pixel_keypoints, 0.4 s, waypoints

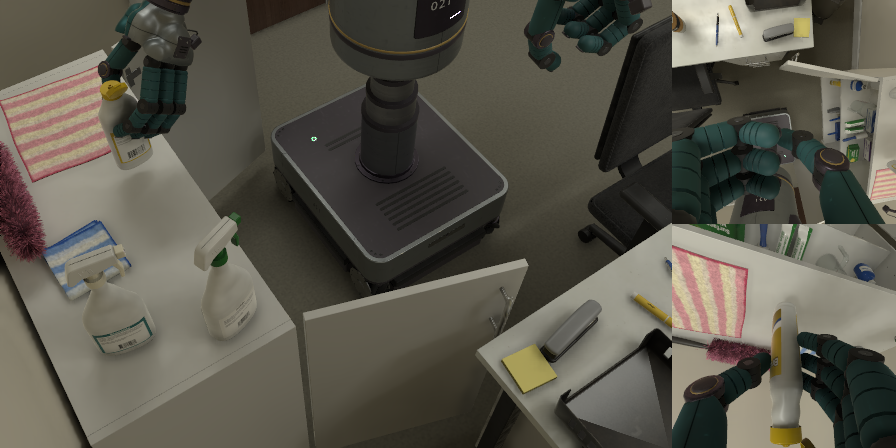R -411 -208 1423, -41 84 35, 76 53 -37, 40, tips 0 -34 232, 37 32 235, 0 35 235, -37 29 234. L 354 -273 1181, -7 61 79, -90 30 -31, 0, tips 0 0 231, 37 -17 173, 0 -18 173, -37 -17 173. Camera 2057, -1 -58 -82

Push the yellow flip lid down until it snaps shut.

R332275481315366470336373480t500519493i500489497m500490497r500491497 L658175510620266503631268503t500500500i500500500m500500500r500500500
